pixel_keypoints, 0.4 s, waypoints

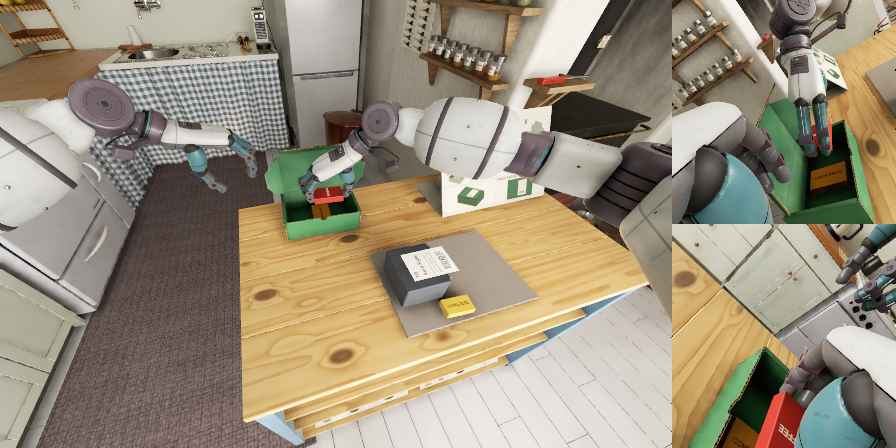R -22 -87 711, -9 49 87, -98 12 -16, 80, tips 22 8 154, 30 108 155, 5 109 155. L -245 -113 605, 21 59 78, -82 54 -18, 56, tips 22 -20 153, 30 -97 155, 6 -96 154. Base. Head -13 45. Camera 574, 0 -70 -71

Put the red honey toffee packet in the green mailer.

R485438601497472584470476589t501519500i500487500m500494500 L369366503384442501414417503t500500500i499499500m500499500 B500500500 E499500
